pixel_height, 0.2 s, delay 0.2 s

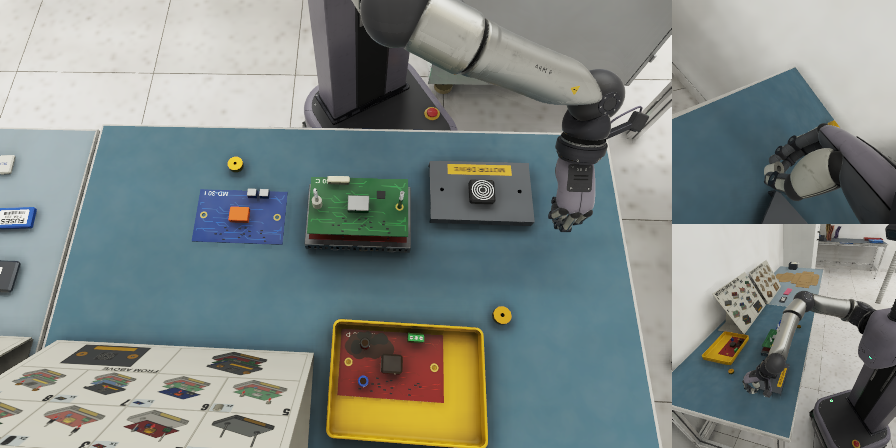R 330 723 294, 0 100 0, -5 0 -100, 7, tips 13 29 105, 20 48 106, 5 49 105, -8 34 49. Base. Camera 775, -4 93 36, 100 5 0

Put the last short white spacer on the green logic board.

R538189136500500500493t502513496i498492497m500495498r500501499 B500500500
